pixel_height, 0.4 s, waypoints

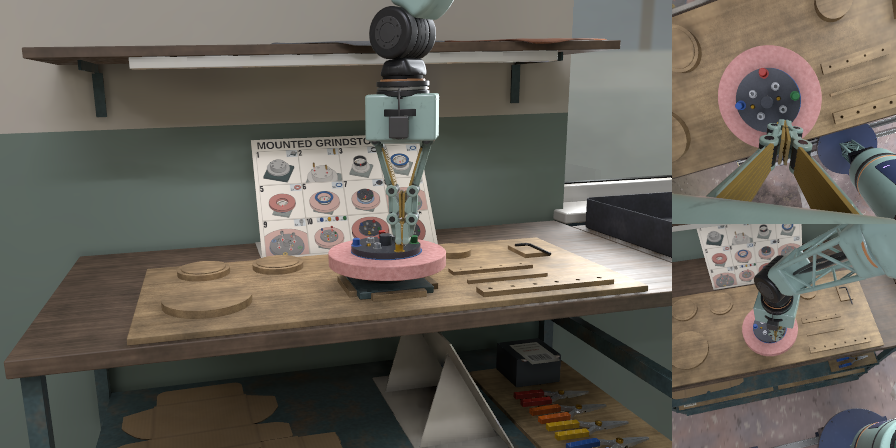R 113 252 1088, 0 100 0, 97 0 -23, 0. Base. Camera 381, -1 21 98, 100 3 0

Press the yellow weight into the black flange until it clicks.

R402238115500499500500 B500500500
